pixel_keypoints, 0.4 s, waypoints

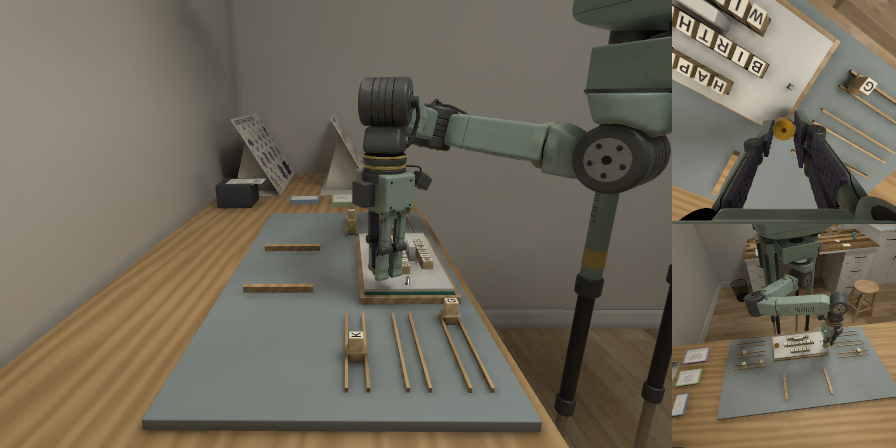R 72 62 666, 0 96 29, 48 26 -84, 25. Base. Camera 340, -2 -95 -30

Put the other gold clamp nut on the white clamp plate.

R573445524560550512582558534 B500500500
